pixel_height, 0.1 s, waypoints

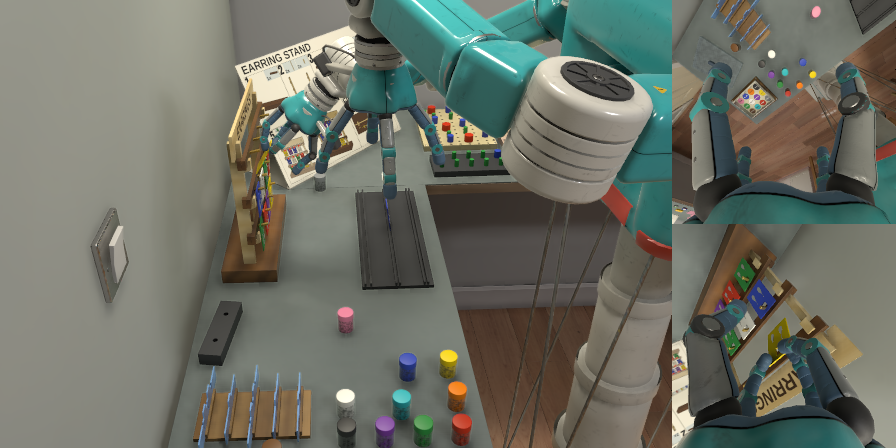R -133 547 1122, -67 75 1, -74 -66 9, 56, tips 0 -58 123, 0 0 119, 0 12 123, -30 0 123. L 44 384 747, 0 100 0, -9 0 100, 126, tips 0 73 123, 73 0 123, 0 -73 123, -73 0 123. Base. Camera 812, -2 54 84, 100 3 0

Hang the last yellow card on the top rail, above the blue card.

R269149264503503498485t500500500i501500500m500495498r500500500 L379160428500502500500 B500500500
